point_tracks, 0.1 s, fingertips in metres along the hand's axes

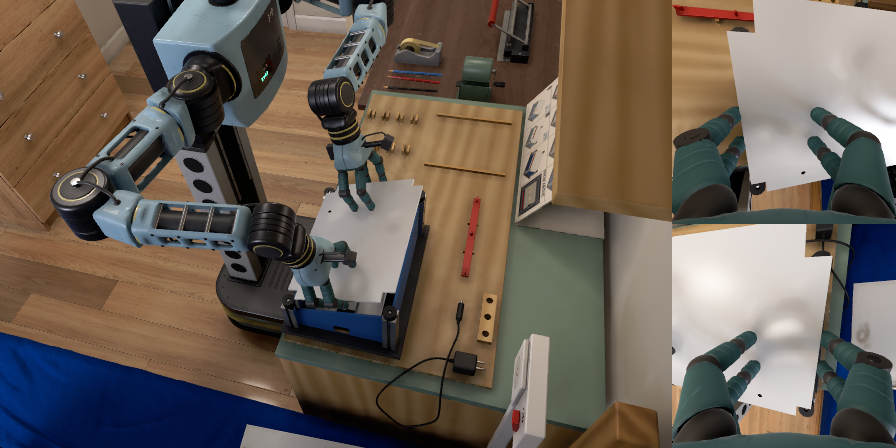R 5 104 951, 45 43 78, -18 90 -39, 63, tips 19 -36 131, 19 43 130, -19 43 130, -19 -36 131. L 65 -62 1071, 33 78 53, -36 62 -70, 69, tips 19 35 131, 19 -50 131, -19 -50 131, -19 36 131. Base. Camera 1793, -9 -60 -79
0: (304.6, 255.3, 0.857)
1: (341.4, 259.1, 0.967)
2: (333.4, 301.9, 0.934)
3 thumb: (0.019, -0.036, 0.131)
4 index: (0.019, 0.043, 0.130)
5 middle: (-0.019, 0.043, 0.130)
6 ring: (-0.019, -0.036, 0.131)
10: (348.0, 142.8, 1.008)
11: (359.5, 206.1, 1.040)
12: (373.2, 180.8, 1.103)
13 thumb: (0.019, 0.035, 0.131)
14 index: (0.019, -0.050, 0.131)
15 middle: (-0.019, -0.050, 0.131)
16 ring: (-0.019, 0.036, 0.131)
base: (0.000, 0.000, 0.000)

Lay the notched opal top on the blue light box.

0: (304.1, 256.0, 0.863)
1: (340.9, 262.6, 0.970)
2: (335.0, 297.5, 0.944)
4 index: (0.019, 0.032, 0.130)
5 middle: (-0.019, 0.032, 0.130)
6 ring: (-0.019, -0.035, 0.131)
10: (345.3, 144.9, 1.009)
11: (359.0, 205.8, 1.046)
12: (370.3, 184.8, 1.098)
14 index: (0.019, -0.038, 0.132)
15 middle: (-0.019, -0.038, 0.132)
16 ring: (-0.019, 0.035, 0.131)
